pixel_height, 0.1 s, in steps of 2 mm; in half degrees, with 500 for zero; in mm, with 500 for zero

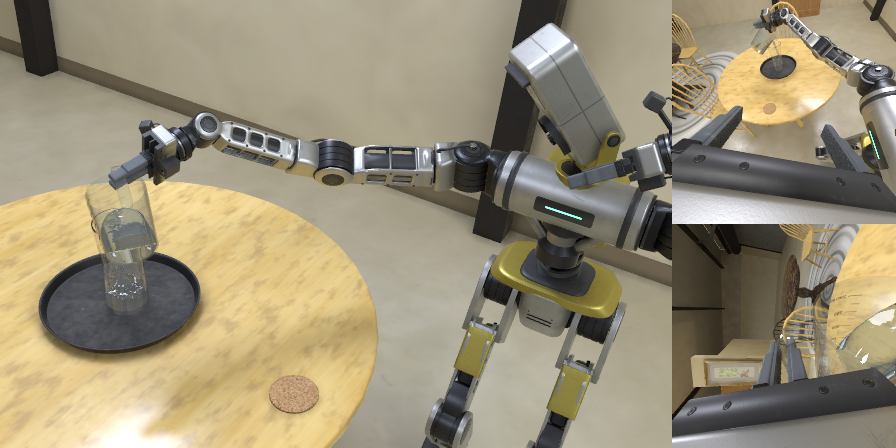R -358 703 1159, -66 17 -73, -15 92 35, 10. L 438 553 1003, -79 55 29, 52 33 79, 110. Camera 1852, 4 55 83, 100 -7 0

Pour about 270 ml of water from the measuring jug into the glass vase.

R116177575499500500490 L583177649
